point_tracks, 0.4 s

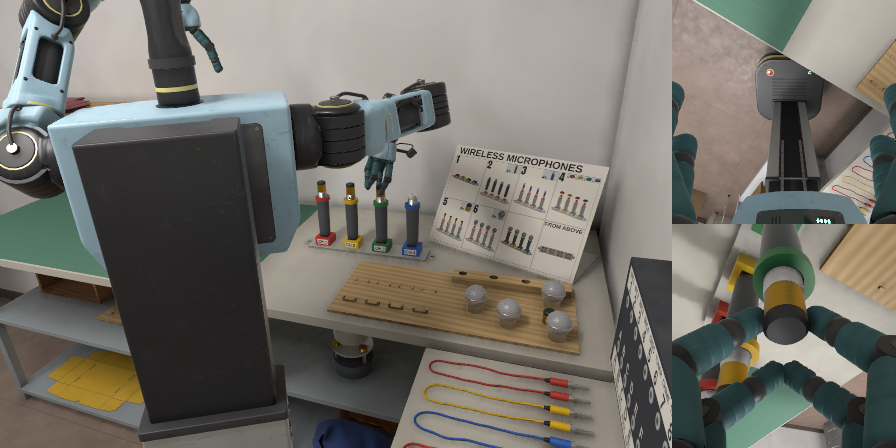R 106 -104 1355, -22 92 32, 15 36 -92, 19, tips 19 -17 130, 19 19 131, -19 5 127, -19 -6 127. L -335 -355 1109, 6 91 40, 99 -11 11, 112, tips 19 66 131, 19 -66 131, -19 -66 131, -19 66 131. Base. Camera 1441, -6 -91 -40
0: (384.2, 143.6, 1.317)
1: (371.6, 183.5, 1.373)
2: (374.7, 187.6, 1.337)
3: (0.019, -0.017, 0.130)
4: (0.019, 0.019, 0.131)
5: (-0.019, 0.005, 0.127)
6: (-0.019, -0.006, 0.127)
10: (177.7, 9.8, 1.060)
11: (217.1, 65.0, 1.116)
12: (158.0, 69.5, 1.101)
13: (0.019, 0.066, 0.131)
14: (0.019, -0.066, 0.131)
15: (-0.019, -0.066, 0.131)
16: (-0.019, 0.066, 0.131)
base: (0.000, 0.000, 0.000)

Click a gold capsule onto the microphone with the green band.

0: (384.5, 144.4, 1.317)
1: (371.2, 183.4, 1.382)
2: (375.7, 189.2, 1.330)
3: (0.019, -0.027, 0.131)
4: (0.019, 0.026, 0.131)
5: (-0.019, 0.022, 0.130)
6: (-0.019, -0.022, 0.130)
10: (177.9, 9.9, 1.061)
11: (217.3, 65.0, 1.116)
12: (158.2, 69.6, 1.102)
